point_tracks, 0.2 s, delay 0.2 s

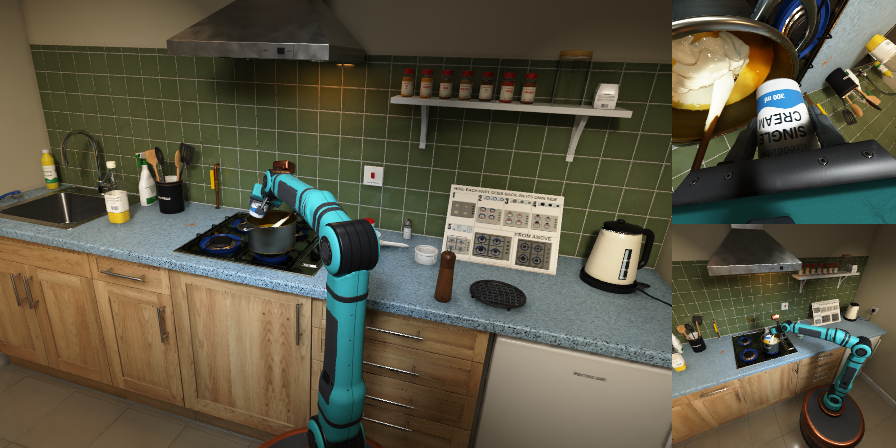R -289 -74 1630, -42 30 86, -89 -31 -33, 66. Base. Camera 720, 3 -93 -36
0: (268.1, 192.3, 1.527)
1: (269.8, 207.2, 1.644)
2: (248.4, 199.9, 1.616)
base: (0.000, 0.000, 0.000)

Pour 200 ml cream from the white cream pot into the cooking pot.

0: (268.1, 192.3, 1.527)
1: (269.4, 207.0, 1.644)
2: (248.8, 200.0, 1.617)
